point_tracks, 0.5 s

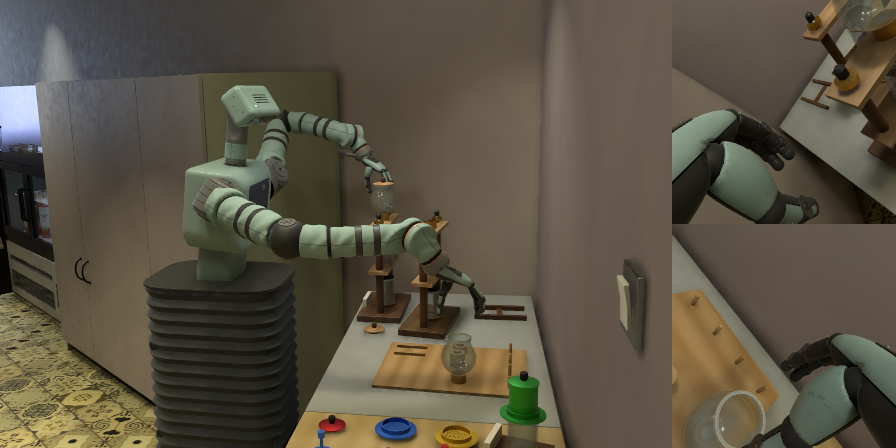R 280 199 1616, 2 98 20, 100 -1 -7, 74, tips 12 -4 105, 18 83 105, 3 82 105. L 136 -111 2332, 2 98 20, -90 -7 44, 38, tips 13 -14 105, 18 -64 105, 3 -64 105. Base. Camera 697, -3 -98 -20
0: (458.4, 259.3, 1.593)
1: (437.2, 310.3, 1.620)
2: (478.6, 310.2, 1.613)
3: (0.012, -0.004, 0.105)
4: (0.018, 0.083, 0.105)
5: (0.003, 0.082, 0.105)
10: (375.9, 152.8, 2.309)
11: (368.2, 188.8, 2.345)
12: (384.4, 189.6, 2.320)
13: (0.013, -0.014, 0.105)
14: (0.018, -0.064, 0.105)
15: (0.003, -0.064, 0.105)
base: (0.000, 0.000, 0.000)

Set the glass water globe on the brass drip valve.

0: (458.4, 272.2, 1.594)
1: (437.6, 323.1, 1.621)
2: (478.9, 322.8, 1.614)
4: (0.018, 0.082, 0.105)
10: (375.8, 152.8, 2.309)
11: (368.2, 188.8, 2.345)
12: (384.4, 189.6, 2.320)
15: (0.003, -0.063, 0.105)
